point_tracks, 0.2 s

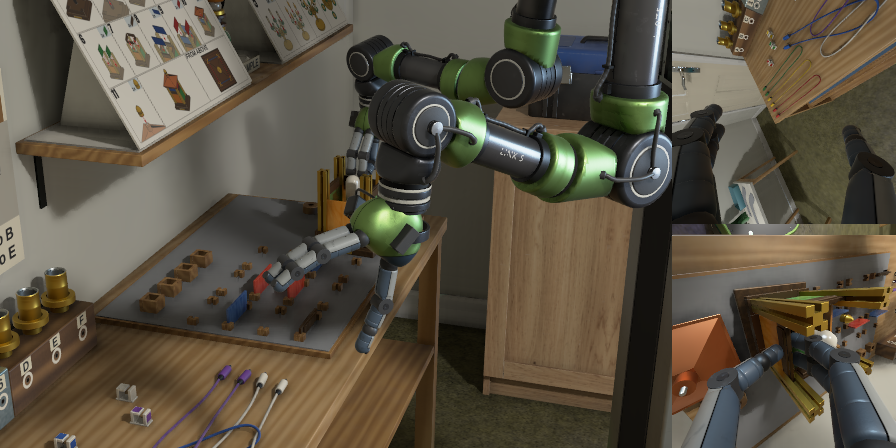R 49 -88 2018, -20 98 -10, -34 -17 -92, 5, tips 0 -9 144, 12 13 148, -12 14 147. L -13 96 1157, -63 77 -2, 64 54 55, 126, tips 0 75 145, 12 -74 147, -12 -74 147. Base. Camera 790, 0 -93 -37
0: (371.8, 118.8, 2.030)
1: (362.1, 179.3, 2.030)
2: (357.9, 176.6, 2.006)
3: (0.000, -0.009, 0.144)
4: (0.012, 0.013, 0.148)
5: (-0.012, 0.014, 0.147)
10: (390.5, 225.5, 1.160)
11: (363.7, 339.4, 1.197)
12: (279.4, 275.2, 1.117)
13: (0.000, 0.075, 0.145)
14: (0.012, -0.074, 0.147)
15: (-0.012, -0.074, 0.147)
base: (0.000, 0.000, 0.000)

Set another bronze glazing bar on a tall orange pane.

0: (371.8, 120.2, 2.031)
1: (362.3, 180.8, 2.032)
2: (357.8, 177.9, 2.006)
3: (0.000, -0.012, 0.144)
4: (0.012, 0.014, 0.147)
5: (-0.012, 0.015, 0.146)
10: (390.5, 225.9, 1.160)
11: (363.7, 339.9, 1.197)
12: (279.4, 275.6, 1.117)
